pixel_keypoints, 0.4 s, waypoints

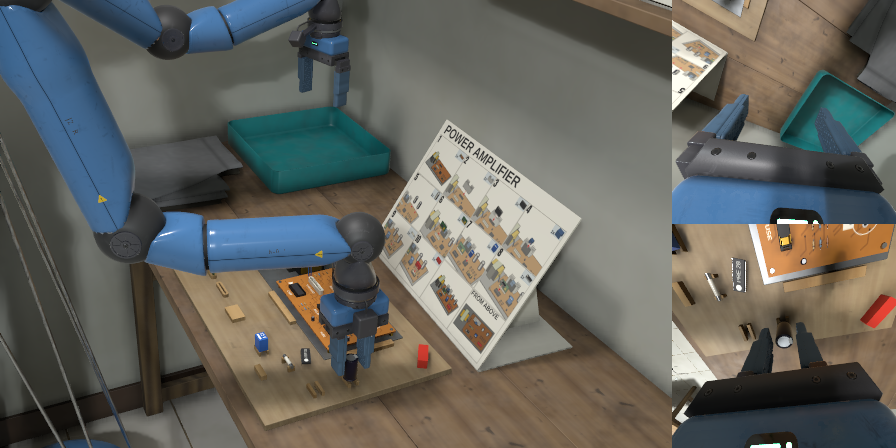R 23 214 1281, -4 87 49, 90 -18 40, 34. L -28 -268 1675, -4 87 49, -68 -39 62, 94. Base. Camera 870, 4 -87 -49

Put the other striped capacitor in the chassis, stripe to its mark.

R518609500508705506520700495 L488217500 B500500500
